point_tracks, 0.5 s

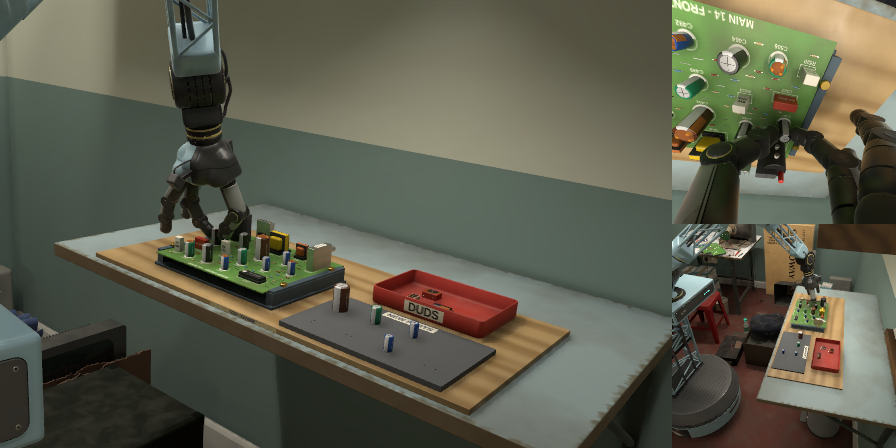R -219 8 1248, 2 86 50, -88 -23 43, 11, tips 0 -18 175, 30 94 176, 0 16 177, -30 95 176. Base. Camera 1213, 8 -96 -26
0: (207.8, 167.8, 1.188)
1: (222.1, 229.1, 1.242)
2: (208.7, 225.2, 1.255)
3: (0.000, -0.018, 0.175)
4: (0.030, 0.094, 0.176)
5: (0.000, 0.016, 0.177)
6: (-0.030, 0.095, 0.176)
base: (0.000, 0.000, 0.000)

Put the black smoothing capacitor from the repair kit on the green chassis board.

0: (207.9, 167.1, 1.188)
1: (222.2, 228.7, 1.241)
2: (208.5, 224.8, 1.255)
3: (0.000, -0.019, 0.175)
5: (0.000, 0.017, 0.177)
6: (-0.030, 0.096, 0.176)
